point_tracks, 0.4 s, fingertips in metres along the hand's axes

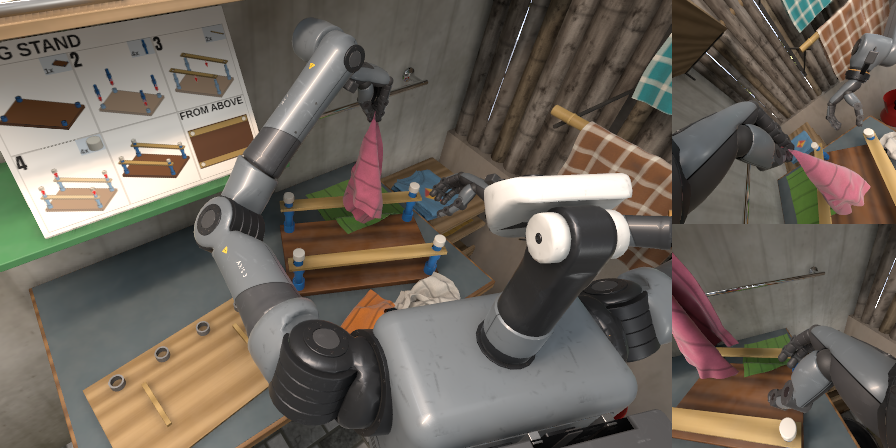R 250 -51 1064, -72 49 49, -2 -72 70, 46, tips 17 16 123, 26 78 125, 6 78 124, -15 78 121. L 80 -231 934, 8 62 78, -83 47 -29, 0, tips 15 -41 124, 24 -52 125, 6 -46 124, -13 -47 121. Base. Camera 1730, 7 -70 -71
0: (483.1, 174.7, 1.005)
1: (441.5, 211.5, 1.041)
2: (436.6, 192.8, 1.087)
3 thumb: (0.017, 0.016, 0.123)
4 index: (0.026, 0.078, 0.125)
5 middle: (0.006, 0.078, 0.124)
6 ring: (-0.015, 0.078, 0.121)
10: (372.2, 62.2, 0.841)
11: (369.2, 115.5, 0.931)
12: (376.8, 111.7, 0.937)
13 thumb: (0.015, -0.041, 0.124)
14 index: (0.024, -0.052, 0.125)
15 middle: (0.006, -0.046, 0.124)
16 ring: (-0.013, -0.047, 0.121)
base: (0.000, 0.000, 0.000)

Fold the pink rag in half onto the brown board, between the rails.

0: (483.1, 174.7, 1.005)
1: (441.5, 211.6, 1.041)
2: (436.6, 192.8, 1.087)
3 thumb: (0.016, 0.016, 0.123)
4 index: (0.027, 0.078, 0.125)
6 ring: (-0.016, 0.078, 0.121)
10: (372.8, 60.6, 0.840)
11: (369.8, 114.2, 0.930)
12: (377.8, 110.5, 0.936)
13 thumb: (0.021, -0.072, 0.109)
14 index: (0.022, -0.031, 0.115)
15 middle: (0.006, -0.040, 0.120)
